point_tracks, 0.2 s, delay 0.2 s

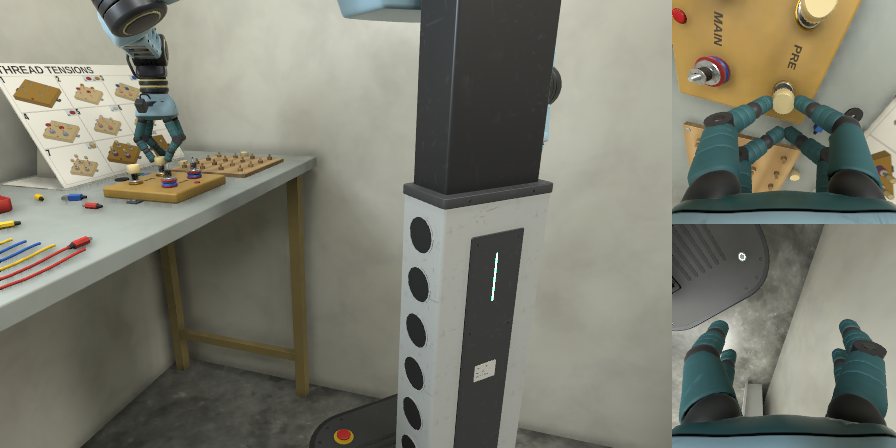R 362 190 1155, -7 86 50, 0 -50 87, 112, tips 19 -66 131, 19 66 131, -19 66 131, -19 -66 131. L -392 -157 1029, 1 95 31, -100 0 2, 19, tips 19 17 131, 19 -18 131, -19 -6 127, -19 7 127. Base. Camera 1076, -1 -95 -31
0: (488.8, 259.0, 1.095)
1: (484.8, 315.5, 1.098)
2: (470.9, 282.0, 1.212)
3: (0.019, -0.066, 0.131)
4: (0.019, 0.066, 0.131)
5: (-0.019, 0.066, 0.131)
6: (-0.019, -0.066, 0.131)
10: (154.8, 98.7, 0.992)
11: (153.3, 153.7, 1.030)
12: (170.3, 153.6, 1.029)
13: (0.019, 0.017, 0.131)
14: (0.019, -0.018, 0.131)
15: (-0.019, -0.006, 0.127)
16: (-0.019, 0.007, 0.127)
base: (0.000, 0.000, 0.000)

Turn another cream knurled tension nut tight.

0: (488.8, 259.1, 1.095)
1: (484.8, 315.5, 1.098)
2: (470.9, 282.0, 1.212)
10: (160.3, 98.9, 0.983)
11: (166.7, 153.5, 1.031)
12: (168.5, 155.0, 1.010)
13: (0.019, 0.006, 0.127)
14: (0.019, -0.002, 0.125)
15: (-0.019, -0.002, 0.125)
16: (-0.019, 0.002, 0.125)
